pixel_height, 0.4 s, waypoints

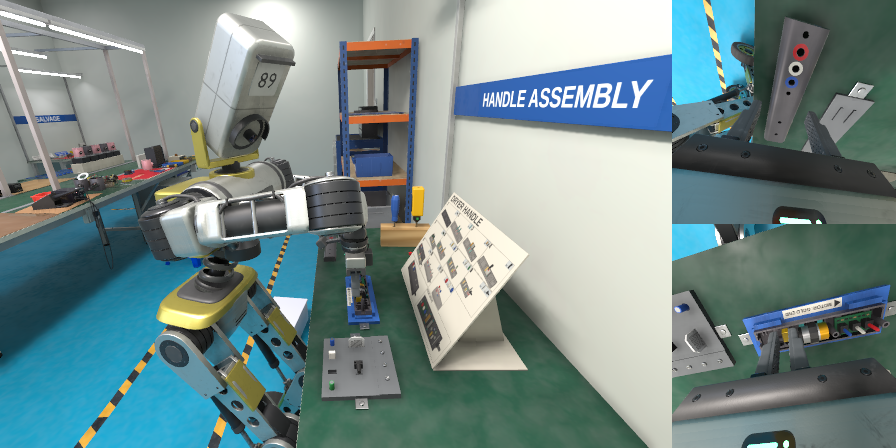R 32 461 724, 0 100 0, 0 0 100, 14. L -43 481 1111, -1 97 -24, 100 0 -2, 62. Base. Camera 524, -2 35 94, 100 4 0

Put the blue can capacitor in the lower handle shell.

R346291096500499500500 L329239043 B500500500
